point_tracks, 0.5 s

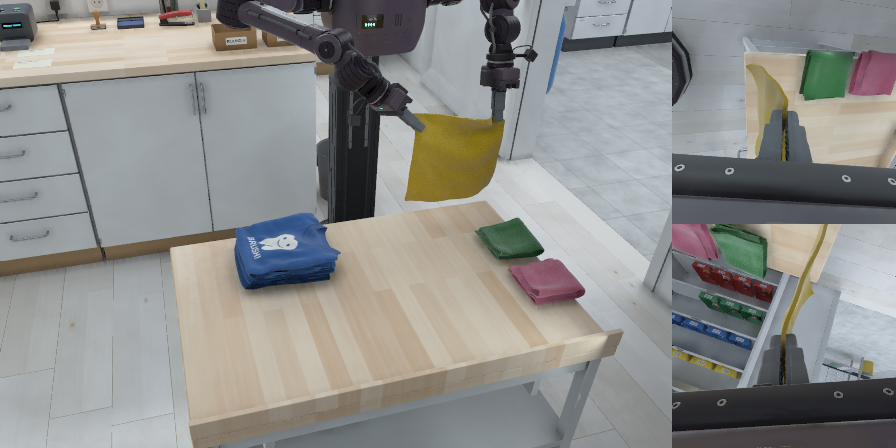R 199 -236 1505, 75 53 40, -37 -17 91, 3. L 403 -269 1553, 3 94 33, 26 31 -91, 3. Base. Camera 1713, 2 -82 -56
0: (381.7, 95.3, 1.457)
1: (419.6, 125.6, 1.495)
2: (415.0, 125.3, 1.515)
10: (499.2, 66.0, 1.513)
11: (498.7, 116.0, 1.542)
12: (494.0, 114.6, 1.564)
base: (0.000, 0.000, 0.000)

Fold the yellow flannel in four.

0: (391.5, 96.8, 1.488)
1: (428.4, 126.2, 1.527)
2: (424.3, 125.9, 1.545)
10: (505.8, 65.7, 1.541)
11: (506.0, 114.7, 1.572)
12: (501.9, 113.5, 1.591)
